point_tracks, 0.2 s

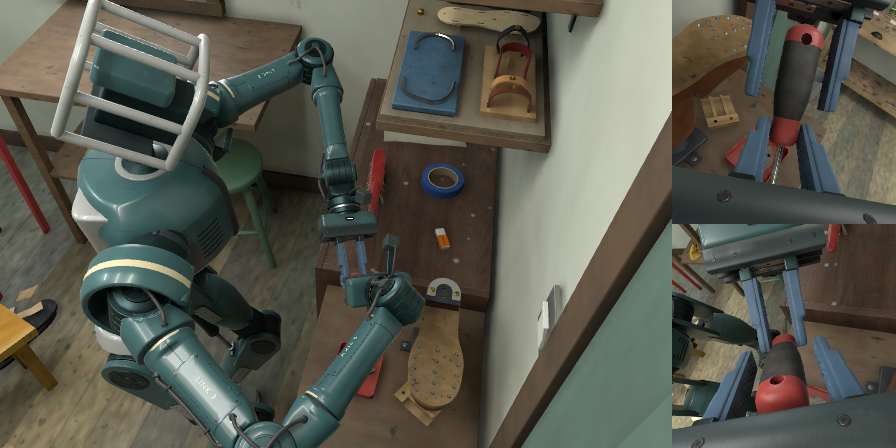R 47 106 1120, -26 -8 96, 96 -10 25, 54. L 36 98 1158, 14 96 -24, -97 8 -23, 26. Base. Camera 1186, 0 -65 -76
0: (380.5, 290.1, 1.005)
1: (341.3, 280.7, 1.111)
2: (378.0, 275.9, 1.130)
10: (344.7, 214.6, 1.186)
11: (342.3, 273.9, 1.153)
12: (364.5, 271.6, 1.163)
base: (0.000, 0.000, 0.000)

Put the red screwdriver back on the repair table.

0: (380.2, 290.1, 1.004)
1: (341.2, 280.7, 1.111)
2: (377.9, 275.9, 1.129)
10: (344.9, 214.4, 1.186)
11: (348.8, 273.1, 1.155)
12: (358.5, 272.1, 1.160)
